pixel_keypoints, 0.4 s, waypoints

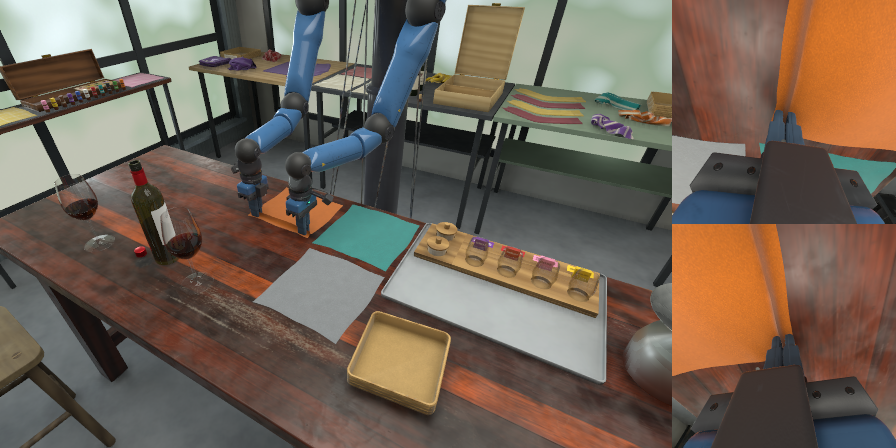R -269 -41 1272, 0 81 58, -53 50 -69, 6. L -103 17 1188, 1 81 58, 53 -50 68, 6. Base. Camera 724, -1 -81 -59

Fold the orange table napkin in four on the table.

R416435501422480499419483505 L464459502468505499465510505 B500500500
